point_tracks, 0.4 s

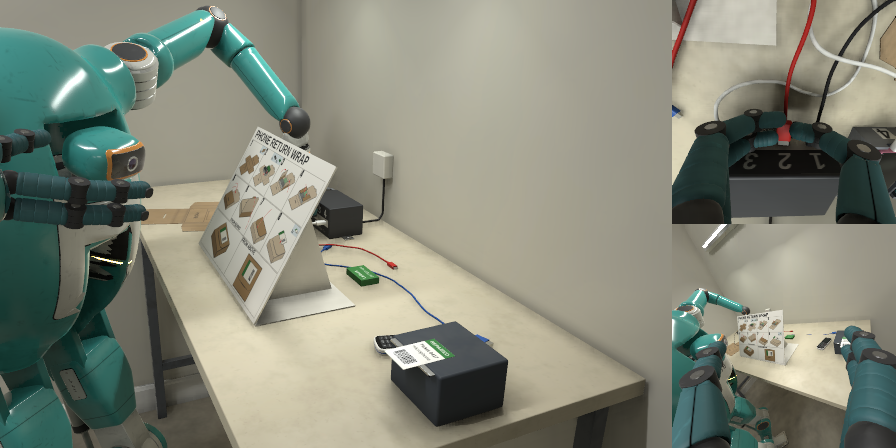R -238 -51 562, 53 -18 83, 79 44 -42, 126, tips 0 -75 146, 12 74 147, -12 74 147. L -79 -20 1482, 7 91 40, -42 -34 84, 6, tips 0 14 129, 12 -6 130, -12 -13 131. Base. Camera 497, 1 -95 -32
0: (-56.9, 183.9, 0.463)
1: (35.1, 138.1, 0.592)
2: (131.6, 201.4, 0.531)
3: (0.000, -0.075, 0.146)
4: (0.012, 0.074, 0.147)
5: (-0.012, 0.074, 0.147)
10: (298.4, 168.7, 1.434)
11: (300.9, 213.2, 1.493)
12: (304.9, 216.7, 1.470)
13: (0.000, 0.014, 0.129)
14: (0.012, -0.006, 0.130)
15: (-0.012, -0.013, 0.131)
base: (0.000, 0.000, 0.000)

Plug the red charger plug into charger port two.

0: (-56.7, 183.9, 0.463)
1: (35.2, 138.1, 0.593)
2: (131.7, 201.4, 0.532)
10: (299.6, 169.2, 1.436)
11: (302.8, 213.9, 1.492)
12: (305.9, 216.5, 1.476)
13: (0.000, 0.007, 0.125)
14: (0.012, -0.003, 0.127)
15: (-0.012, -0.006, 0.128)
